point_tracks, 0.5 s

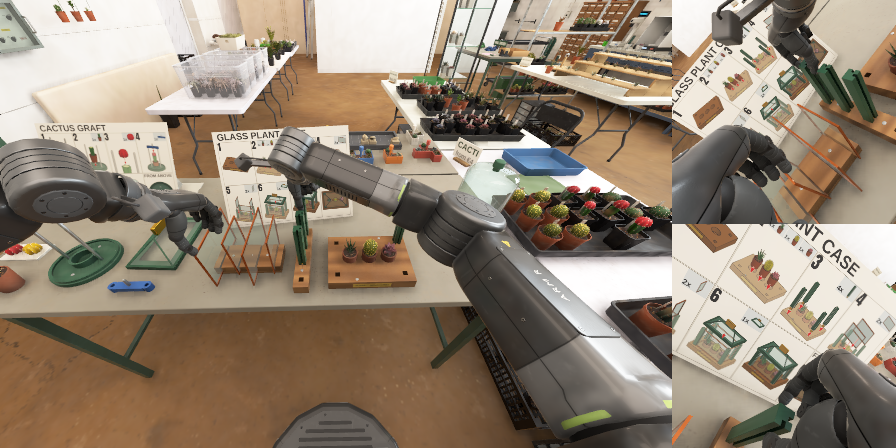R -95 -61 613, 0 71 71, -2 -71 71, 17, tips 15 25 124, 16 70 125, 6 43 74, -10 40 66, -21 39 60. L -266 28 453, 0 72 69, -32 66 -68, 48, tips 15 -15 124, 21 -78 126, 4 -78 126, -12 -78 122, -28 -81 109. Base. Head -1 40. Camera 537, 0 -72 -69
0: (295.0, 161.2, 0.529)
1: (299.8, 205.1, 0.600)
2: (301.0, 196.6, 0.626)
3: (0.015, 0.025, 0.124)
4: (0.016, 0.070, 0.125)
5: (0.006, 0.043, 0.074)
6: (-0.010, 0.040, 0.066)
7: (-0.021, 0.039, 0.060)
10: (174.1, 187.8, 0.369)
11: (190.6, 249.4, 0.429)
12: (214.9, 225.9, 0.476)
13: (0.015, -0.015, 0.124)
14: (0.021, -0.078, 0.126)
15: (0.004, -0.078, 0.126)
16: (-0.012, -0.078, 0.122)
17: (-0.028, -0.081, 0.109)
base: (0.000, 0.000, 0.000)
head: (-0.012, 0.700)

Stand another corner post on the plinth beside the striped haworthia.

0: (295.2, 162.2, 0.531)
1: (300.0, 204.7, 0.606)
2: (300.9, 198.4, 0.625)
3: (0.015, 0.031, 0.124)
4: (0.016, 0.063, 0.125)
5: (0.006, 0.044, 0.075)
6: (-0.010, 0.040, 0.065)
10: (174.0, 187.7, 0.369)
11: (190.5, 249.4, 0.429)
12: (214.8, 225.9, 0.475)
14: (0.021, -0.077, 0.126)
head: (-0.013, 0.700)
